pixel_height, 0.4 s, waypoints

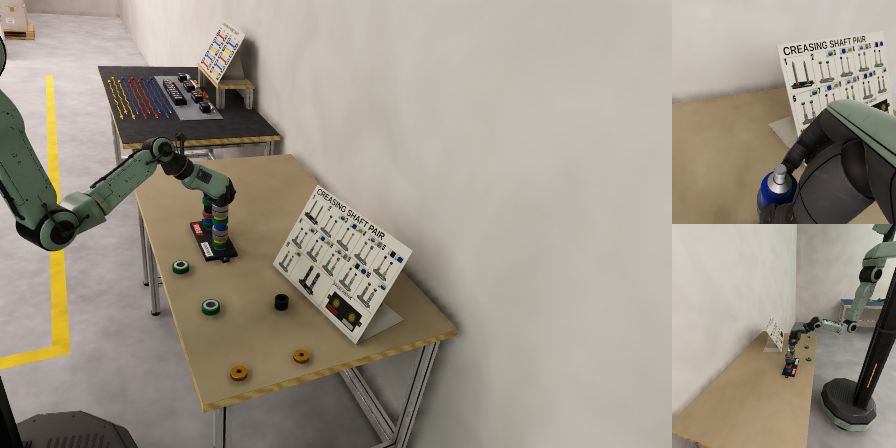R -267 746 1341, 11 85 51, 98 0 -20, 20, tips 20 28 149, 21 80 150, 9 54 76, -14 51 68. Base. Camera 947, 7 51 86, 99 -13 0

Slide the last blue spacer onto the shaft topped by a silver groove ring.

R220198200500500500502t500499500i500502500m500500500r500499501 B500500500
